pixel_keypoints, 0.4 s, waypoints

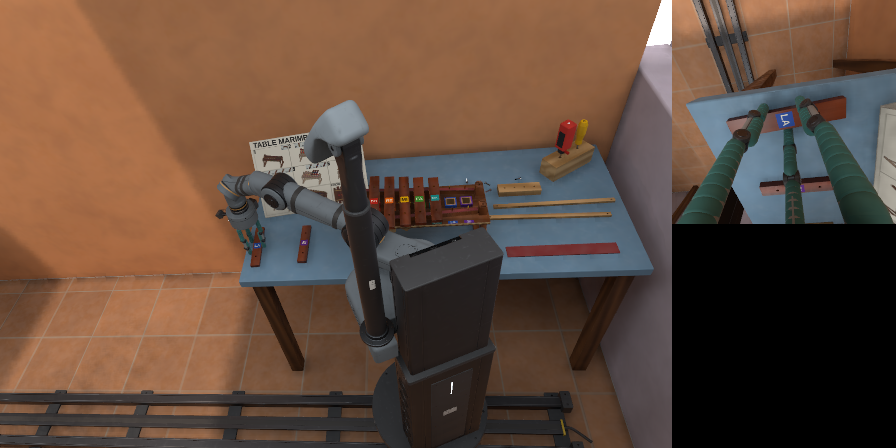R -303 78 1789, 14 67 73, -50 -59 64, 49. Base. Camera 1329, -15 -67 -73

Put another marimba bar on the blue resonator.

R411488490423528491417514488
